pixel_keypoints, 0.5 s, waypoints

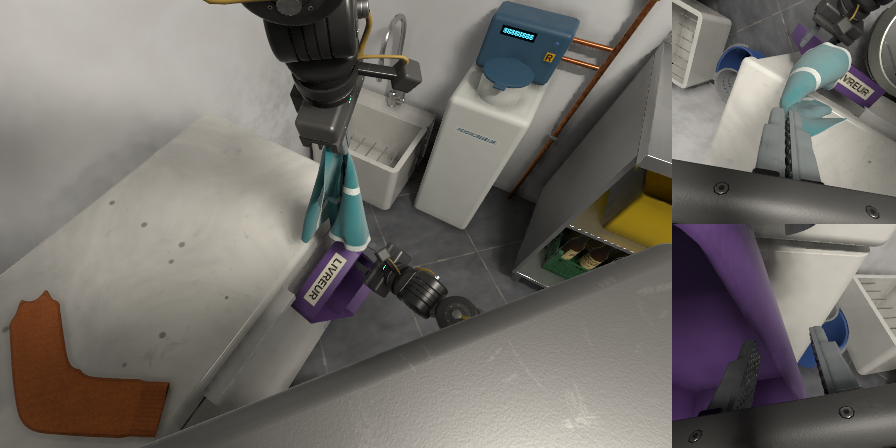R 64 73 821, -53 -33 78, 57 -82 5, 44. L 8 -117 477, 13 30 94, -30 92 -25, 2. Base. Camera 1492, 0 -54 -84

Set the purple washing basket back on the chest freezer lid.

R554573504520548505526535503 L492291496502385498507370496 B500500500
